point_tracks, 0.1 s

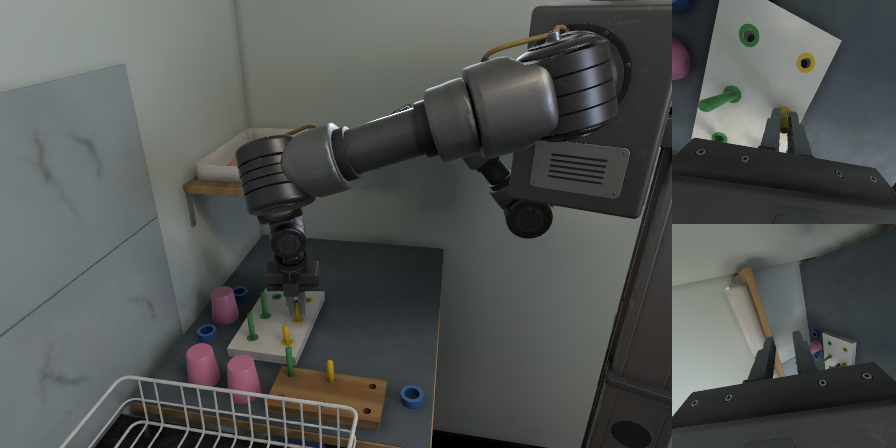R 101 -190 1203, -83 39 41, 51 81 27, 25. L -86 189 1077, 4 82 57, 100 -1 -6, 11. Base. Camera 1531, -3 -90 -44
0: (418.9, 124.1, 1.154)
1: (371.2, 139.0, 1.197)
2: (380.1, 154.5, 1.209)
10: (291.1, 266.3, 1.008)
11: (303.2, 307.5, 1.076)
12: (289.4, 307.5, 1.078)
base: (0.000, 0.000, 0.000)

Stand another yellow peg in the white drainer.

0: (418.9, 124.1, 1.154)
1: (371.2, 138.9, 1.197)
2: (380.1, 154.5, 1.209)
10: (291.1, 268.1, 1.010)
11: (300.6, 309.3, 1.078)
12: (291.7, 309.2, 1.079)
